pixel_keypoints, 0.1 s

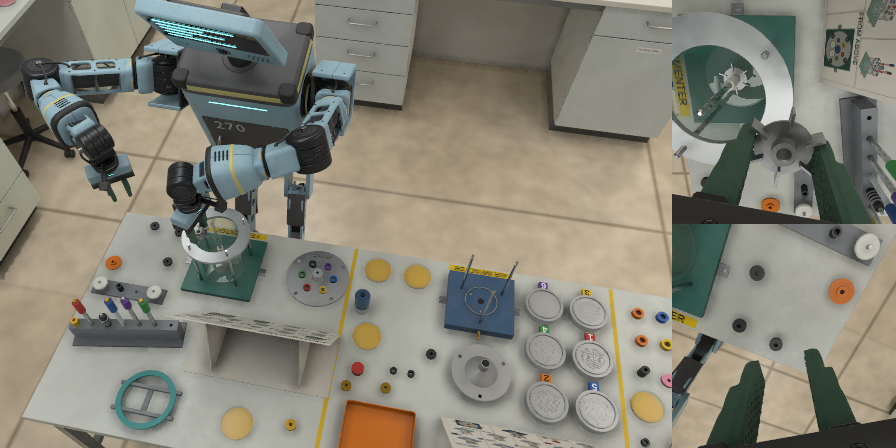R -601 -84 1580, 1 59 81, -90 35 -25, 32. L -364 22 1498, -1 59 81, -39 74 -55, 41. Base. Camera 1539, 0 -59 -81

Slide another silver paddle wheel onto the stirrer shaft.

R272410500295448500277458500 L355468500358521502368499498 B508480500
